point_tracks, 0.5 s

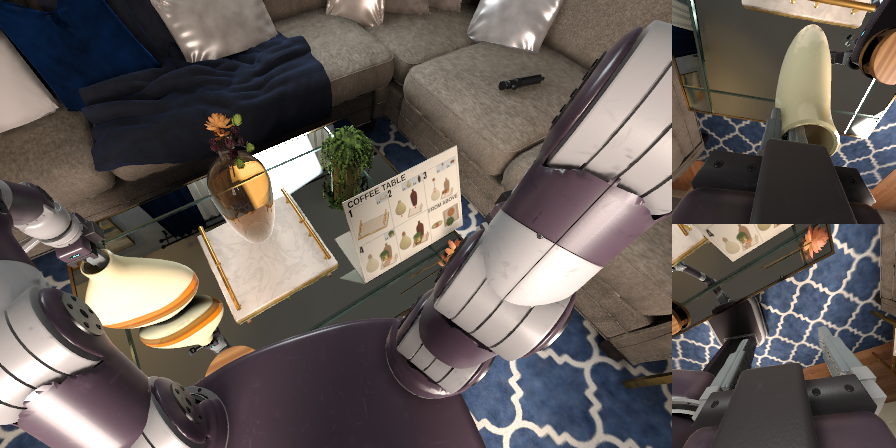R 312 39 625, 0 54 84, 95 -25 16, 94. L -534 79 740, -2 49 87, 50 76 -42, 12. Base. Camera 979, 0 -53 -85
0: (527.0, 207.5, 0.524)
1: (469.8, 251.0, 0.616)
2: (521.1, 235.6, 0.634)
10: (65.8, 233.1, 0.635)
11: (104.0, 263.1, 0.733)
12: (101.3, 252.0, 0.746)
base: (0.000, 0.000, 0.000)

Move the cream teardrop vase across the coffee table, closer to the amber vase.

0: (527.8, 208.0, 0.523)
1: (470.3, 251.3, 0.615)
2: (521.7, 235.9, 0.634)
10: (69.9, 235.9, 0.645)
11: (106.2, 263.8, 0.744)
12: (104.5, 256.9, 0.752)
